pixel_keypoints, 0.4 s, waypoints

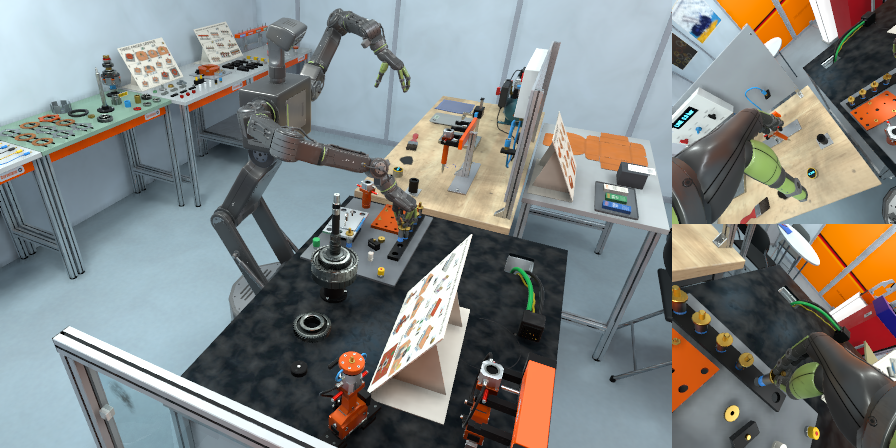R 224 -5 1626, -4 84 54, 97 16 -18, 0, tips 15 39 124, 24 51 125, 6 56 125, -10 41 57, -21 40 52. L 215 -537 1880, -3 84 54, -92 -24 32, 96, tips 15 12 123, 21 -106 124, 4 -106 125, -13 -107 122, -28 -104 102. Base. Camera 1834, 3 -84 -54

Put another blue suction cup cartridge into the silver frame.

R550430486542475490550480484t500511496i499496499m499492496r499503498l500502498 L556248500540291500568298500
